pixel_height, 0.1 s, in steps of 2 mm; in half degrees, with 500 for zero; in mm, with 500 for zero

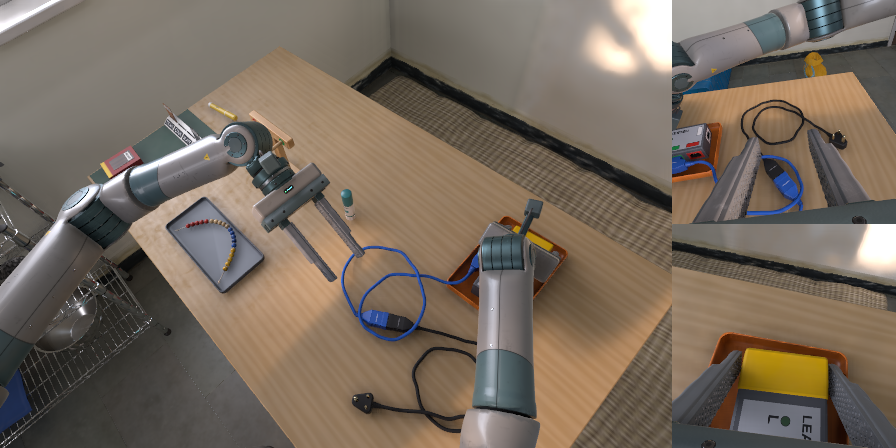R 295 800 424, 43 76 49, 74 1 -67, 92. L -77 616 315, 56 52 -64, -74 -3 -67, 53. Camera 1588, -12 84 53, 99 14 0

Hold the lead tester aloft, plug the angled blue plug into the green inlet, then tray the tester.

R528242404499499499518 L342262486
